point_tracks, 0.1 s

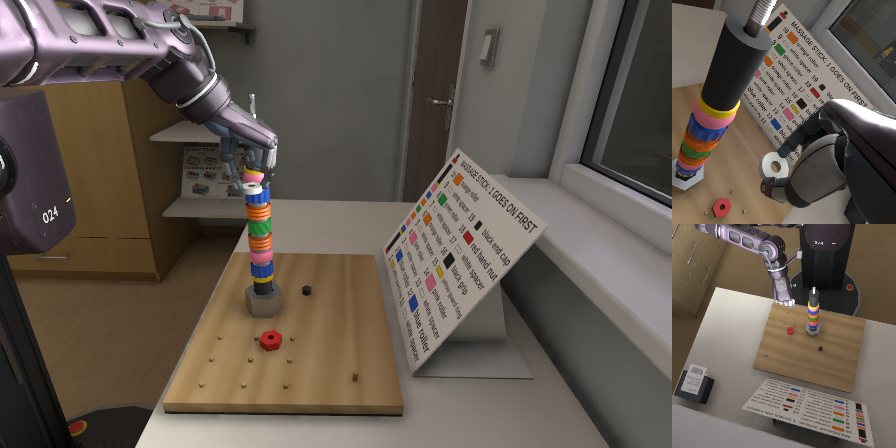R -116 -57 550, -6 87 49, 92 -14 35, 13, tips 12 21 105, 12 56 105, 5 37 56, -8 34 50, -18 34 46. Base. Camera 472, 2 -91 -41
0: (246.8, 92.7, 0.491)
1: (239.2, 183.0, 0.545)
2: (262.8, 180.6, 0.556)
3: (0.012, 0.021, 0.105)
4: (0.012, 0.056, 0.105)
5: (0.005, 0.037, 0.056)
6: (-0.008, 0.034, 0.050)
7: (-0.018, 0.034, 0.046)
base: (0.000, 0.000, 0.000)

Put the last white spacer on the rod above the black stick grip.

0: (244.5, 42.4, 0.479)
1: (241.3, 139.7, 0.534)
2: (255.9, 138.6, 0.542)
3: (0.013, 0.028, 0.103)
4: (0.013, 0.049, 0.104)
6: (-0.008, 0.035, 0.050)
